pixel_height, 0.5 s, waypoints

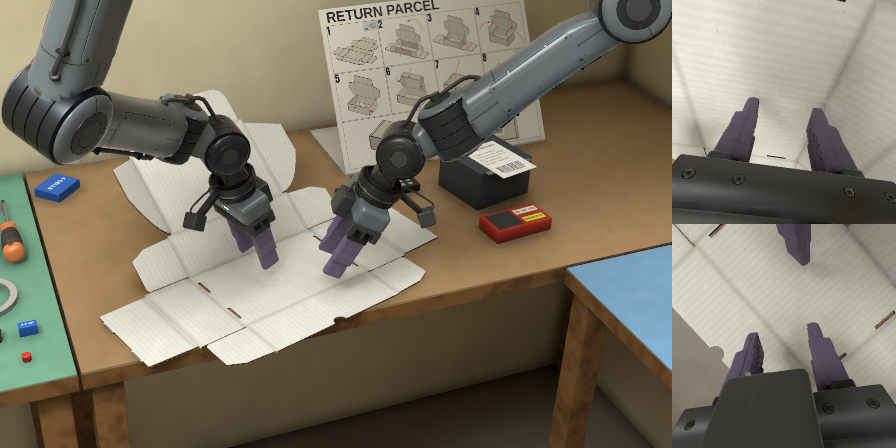R 11 861 1298, -47 88 1, -12 -7 99, 48. L -105 879 1339, 22 96 17, -63 1 78, 50. Base. Camera 917, 1 53 85, 100 -2 0

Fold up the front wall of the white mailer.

R346285040519449455497 L255262015501500500500 B500500500
